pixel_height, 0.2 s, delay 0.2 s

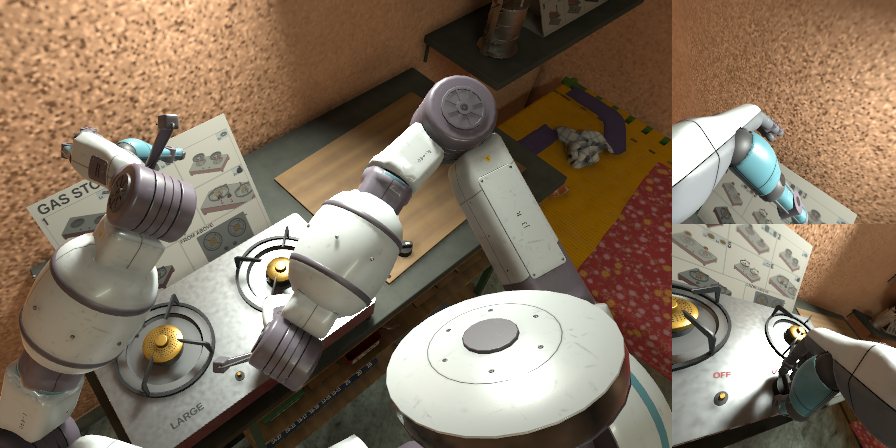R -87 915 391, 0 100 -1, -6 1 100, 34, tips 22 32 153, 30 86 155, 5 86 154. L -322 601 592, 3 61 79, 99 11 -12, 119, tips 21 13 152, 30 -130 154, 6 -130 154. Camera 1013, 1 81 59, 100 -2 0

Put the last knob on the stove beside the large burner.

R280337114500500500522t500487500i500510500m501511500 L131145412
